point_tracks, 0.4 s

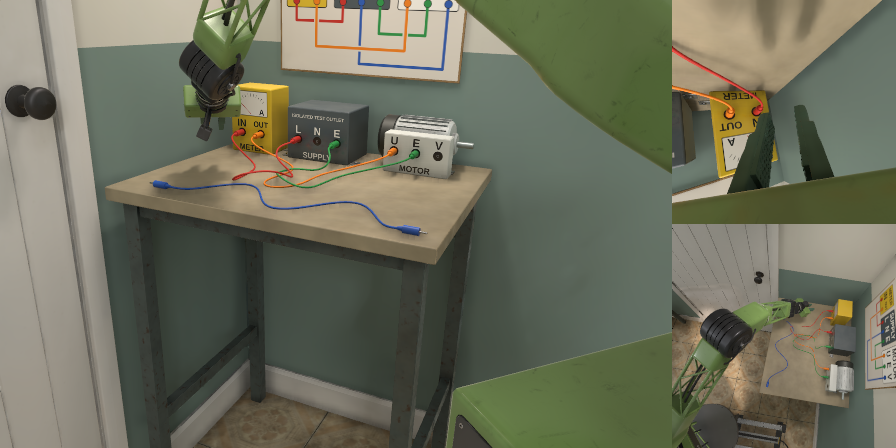R -275 -218 1246, -20 28 94, -97 6 -22, 24. Base. Camera 336, 3 -93 -35
0: (211.5, 98.9, 1.134)
1: (221.9, 125.1, 1.251)
2: (201.7, 125.4, 1.241)
base: (0.000, 0.000, 0.000)

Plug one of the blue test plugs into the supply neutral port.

0: (212.5, 102.8, 1.106)
1: (214.3, 128.8, 1.221)
2: (193.9, 129.8, 1.204)
base: (0.000, 0.000, -0.001)
